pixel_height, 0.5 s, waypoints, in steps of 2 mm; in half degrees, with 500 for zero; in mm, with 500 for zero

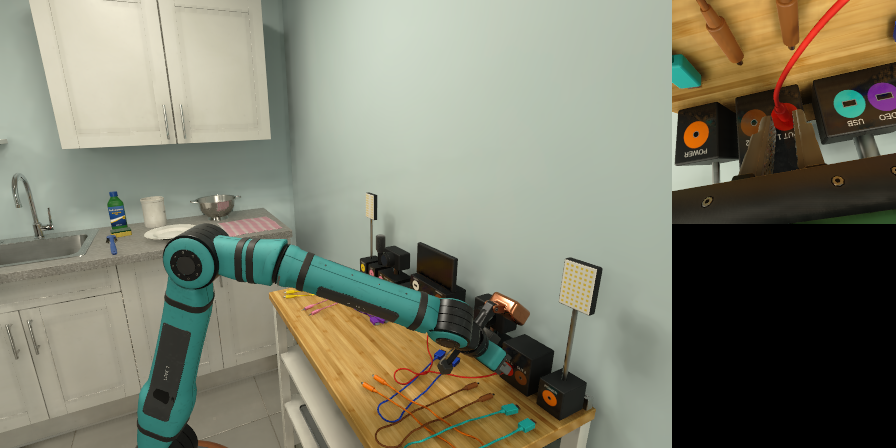R 371 565 747, 65 70 30, -42 0 91, 19. Camera 1482, -1 27 96, 100 3 0

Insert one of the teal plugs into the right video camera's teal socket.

R510377471503499496510
